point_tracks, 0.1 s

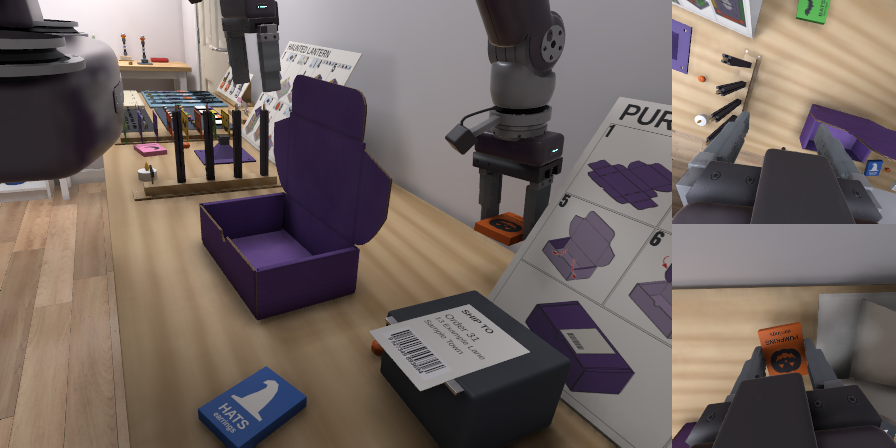R 234 -4 606, 10 89 45, 58 32 -75, 55. L -132 -236 741, 4 89 45, 60 34 -72, 94. Base. Camera 318, 6 -91 -40
0: (517.0, 132.4, 0.553)
1: (486.2, 211.7, 0.635)
2: (535.0, 229.2, 0.578)
10: (245.1, -3.3, 0.687)
11: (271.7, 82.8, 0.700)
12: (238.8, 74.9, 0.782)
base: (0.000, 0.000, 0.000)

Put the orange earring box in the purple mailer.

0: (505.5, 93.7, 0.523)
1: (476.6, 182.0, 0.605)
2: (525.6, 196.8, 0.550)
10: (244.8, -3.5, 0.686)
11: (271.6, 82.6, 0.700)
12: (238.7, 74.7, 0.782)
